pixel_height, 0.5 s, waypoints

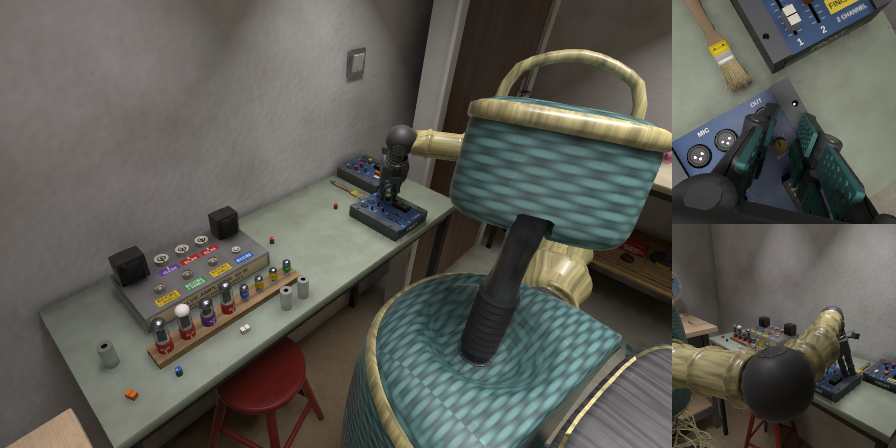R 204 674 1125, -1 94 34, 100 1 0, 23. Base. Camera 741, 3 59 81, 100 -5 0

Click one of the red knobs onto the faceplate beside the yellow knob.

R374181102500468500510 B501500500
